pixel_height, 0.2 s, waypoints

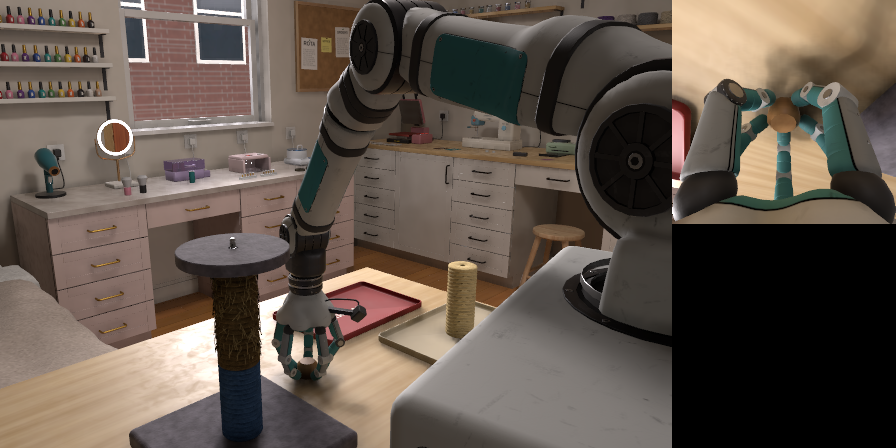R -56 502 927, -1 100 1, -96 0 -29, 39, tips 0 -29 145, 26 -9 146, 15 22 146, -16 21 146, -26 -8 145. Camera 519, 0 25 97, 100 1 0

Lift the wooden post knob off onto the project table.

R306365017500500500512t500495501i505498500m505505501r496506501l494498501
